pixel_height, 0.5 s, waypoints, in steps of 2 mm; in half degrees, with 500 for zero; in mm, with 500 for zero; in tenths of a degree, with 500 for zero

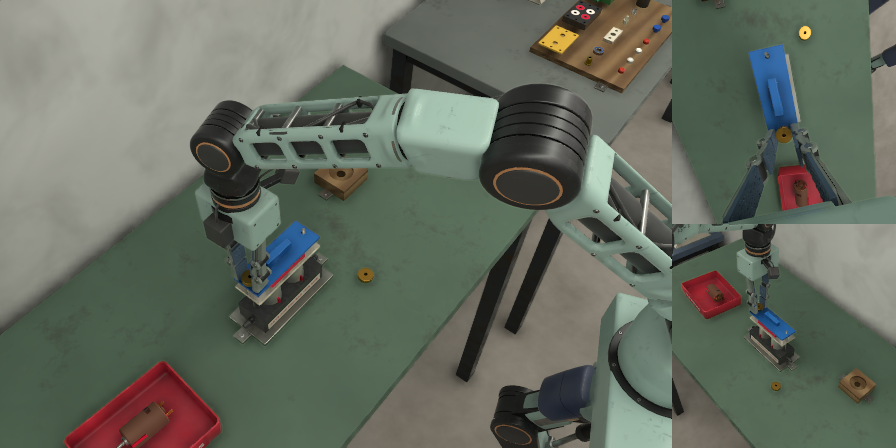R -125 836 562, 0 100 0, 81 0 -58, 25. Base. Camera 1841, 0 79 62, 100 -1 0

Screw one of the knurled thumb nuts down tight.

R248271503500611500492 B500500500
